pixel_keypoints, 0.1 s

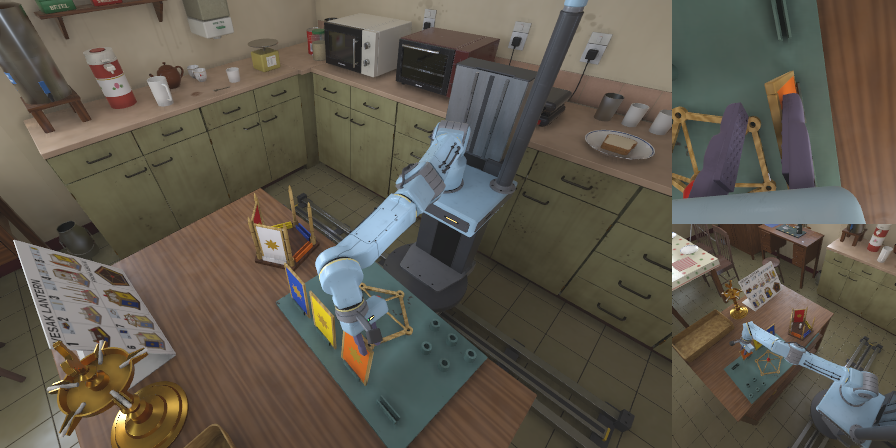R 62 270 700, 29 91 28, -78 40 -48, 28. Base. Camera 843, -3 -73 -69

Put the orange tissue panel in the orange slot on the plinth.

R512613500531677493523688508 B500500500
